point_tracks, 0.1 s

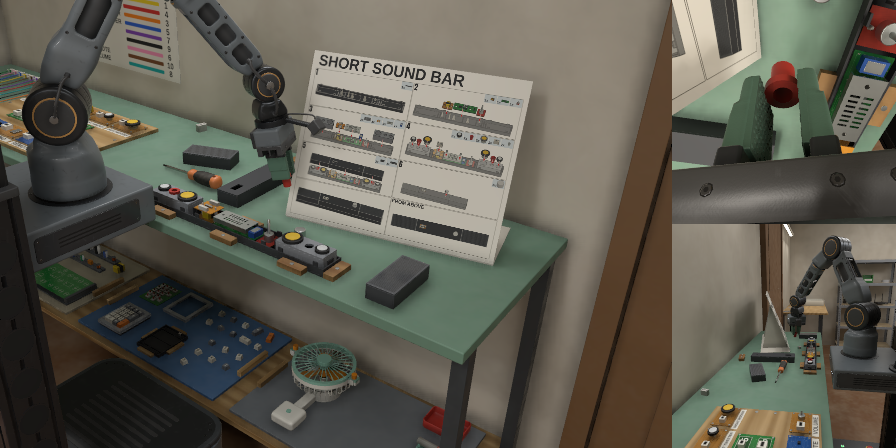R -110 -110 1436, 17 90 41, -24 44 -86, 21. Base. Camera 695, 4 -89 -46
0: (269.8, 114.6, 1.386)
1: (284.9, 166.4, 1.453)
2: (278.8, 173.8, 1.418)
base: (0.000, 0.000, 0.000)

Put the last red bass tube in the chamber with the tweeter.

0: (279.5, 126.0, 1.344)
1: (291.1, 181.4, 1.401)
2: (287.2, 185.2, 1.384)
